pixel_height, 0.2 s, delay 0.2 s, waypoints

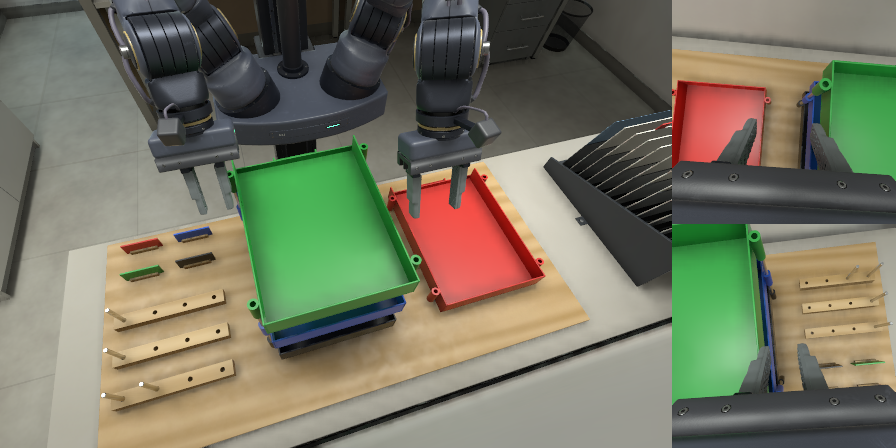R -179 457 318, 11 91 -41, -96 0 -26, 30. L 170 454 320, 12 91 -41, -96 0 -28, 60. Base. Camera 749, 2 85 52, 100 -3 0

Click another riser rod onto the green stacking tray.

R196232279501497500500 L459200280501500500500 B500501500
